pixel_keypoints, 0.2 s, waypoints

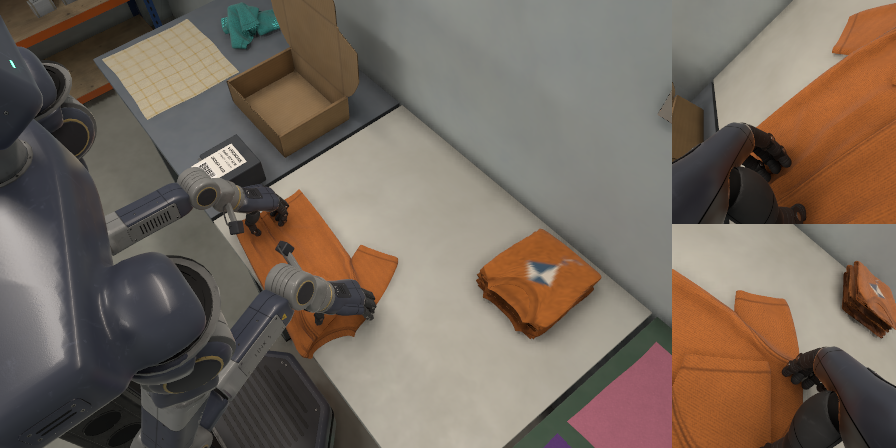R 9 183 1106, -5 60 80, 90 -31 29, 82, tips 15 -1 125, 21 97 126, 4 95 125, -13 95 121, -28 95 107. L -157 4 1246, 6 56 83, -86 45 -25, 42, tips 15 -17 125, 21 -73 125, 4 -75 125, -12 -70 122, -27 -71 109. Base. Camera 1046, -8 -54 -83

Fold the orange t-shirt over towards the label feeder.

R514579506488635506529612505t500502500i500498500m500499500r500498500l500499500 L427452503425506503447490502t500498500i500499500m500501500r500501500l500500500 B500500500
